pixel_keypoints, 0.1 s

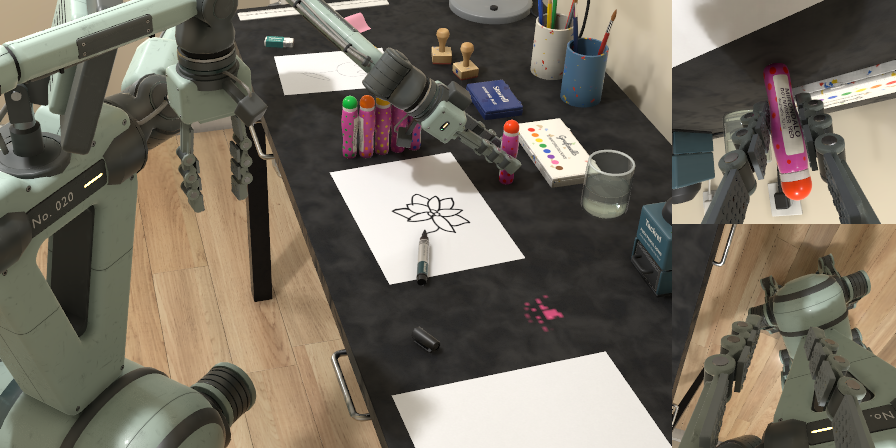R -140 -43 1323, 0 80 60, -89 28 -37, 42. L 268 -107 1769, 78 48 40, -4 -60 80, 24. Camera 1017, 0 -80 -60

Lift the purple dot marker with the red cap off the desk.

R378314501410433501361454502 L611335498666388492668399503
